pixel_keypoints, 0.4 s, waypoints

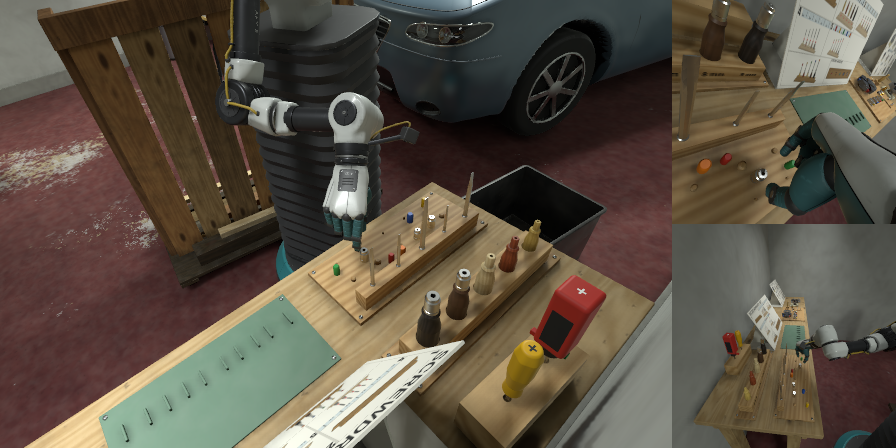R 46 22 747, 12 73 67, -23 68 -70, 23, tips 15 21 124, 15 73 126, 7 43 74, -10 41 66, -21 39 59. Base. Camera 598, -9 -73 -68

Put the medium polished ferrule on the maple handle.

R516443506524504508520530503t500500500i500500500m500499499r500499499l500500499 B500500500
